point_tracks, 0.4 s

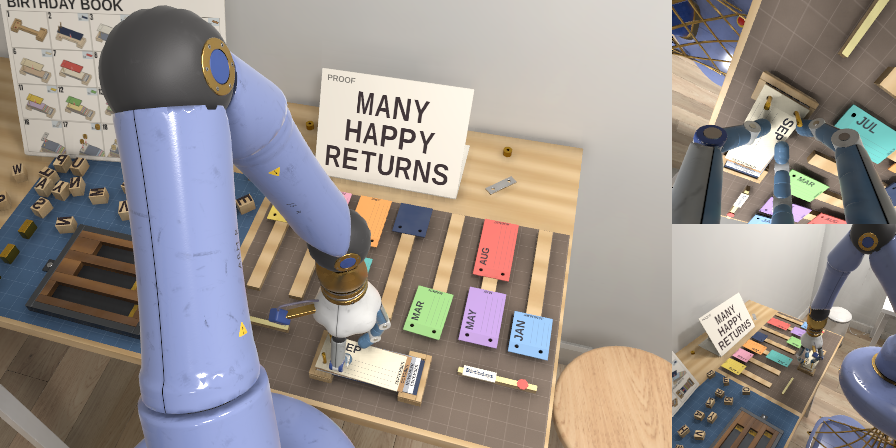R 22 170 960, 7 61 79, 29 -77 57, 28, tips 0 -25 144, 19 14 147, -16 6 146. Base. Camera 896, -7 -62 -78
0: (344.9, 297.7, 0.866)
1: (345.3, 355.7, 0.947)
2: (354.6, 326.8, 0.974)
3: (0.000, -0.025, 0.144)
4: (0.019, 0.014, 0.147)
5: (-0.016, 0.006, 0.146)
base: (0.000, 0.000, 0.000)

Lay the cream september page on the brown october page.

0: (345.0, 298.9, 0.866)
1: (343.7, 362.7, 0.941)
2: (356.5, 322.7, 0.979)
3: (0.000, -0.044, 0.147)
4: (0.023, 0.016, 0.146)
5: (-0.020, 0.009, 0.145)
